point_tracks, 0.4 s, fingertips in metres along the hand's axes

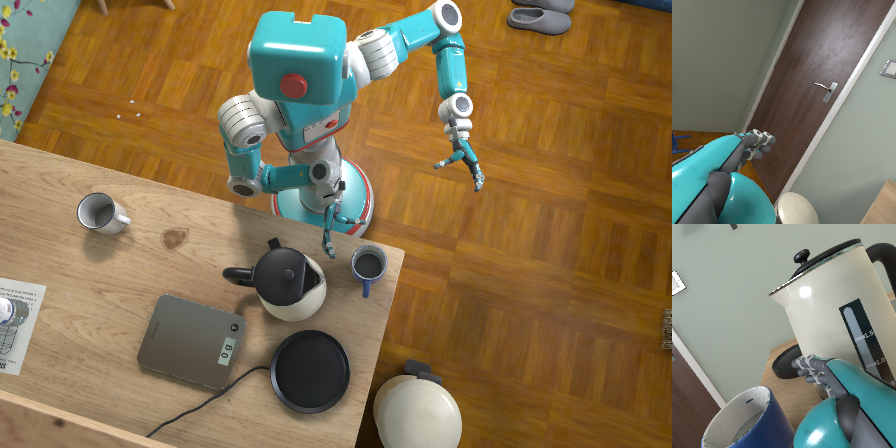R 31 37 1102, 74 67 -3, -66 73 -17, 63, tips 10 -20 74, 14 81 75, 2 82 75, -8 82 73, -19 79 59. L 264 -98 1105, -50 86 -3, -86 -50 14, 63, tips 10 20 75, 13 -82 75, 2 -81 76, -9 -82 73, -19 -79 59. Camera 1187, -3 -24 -97
0: (308.6, 203.3, 1.105)
1: (361.4, 225.8, 1.109)
2: (336.5, 253.6, 1.095)
3 thumb: (0.010, -0.020, 0.074)
4 index: (0.014, 0.081, 0.075)
5 middle: (0.002, 0.082, 0.075)
6 ring: (-0.008, 0.082, 0.073)
7 little: (-0.019, 0.079, 0.059)
10: (481.6, 131.9, 1.109)
11: (437.9, 169.4, 1.111)
12: (471.6, 187.6, 1.099)
13 thumb: (0.010, 0.020, 0.075)
14 index: (0.013, -0.082, 0.075)
15 middle: (0.002, -0.081, 0.076)
16 ring: (-0.009, -0.082, 0.073)
17 little: (-0.019, -0.079, 0.059)

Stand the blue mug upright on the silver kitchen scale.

0: (308.1, 206.4, 1.143)
1: (358.6, 229.4, 1.147)
2: (333.9, 255.8, 1.134)
10: (481.6, 131.8, 1.109)
11: (437.9, 169.4, 1.111)
12: (471.6, 187.6, 1.099)
13 thumb: (0.009, 0.020, 0.074)
15 middle: (0.002, -0.082, 0.076)
16 ring: (-0.008, -0.082, 0.073)
